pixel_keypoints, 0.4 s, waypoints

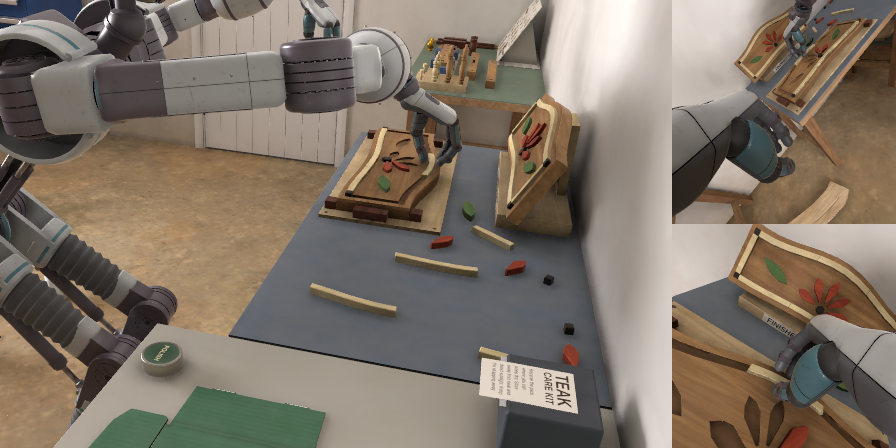R 227 -160 1612, -1 87 49, 99 9 -14, 17, tips 21 38 153, 34 76 155, 10 76 154. L -46 -477 1961, -6 90 44, -79 -31 53, 19, tips 21 -38 154, 34 -77 155, 9 -77 155. Camera 609, 6 -90 -44

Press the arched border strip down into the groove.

R601317497586390497605392497t501500500i500502500m500502500 L485184500477247501489251499t500500500i500500500
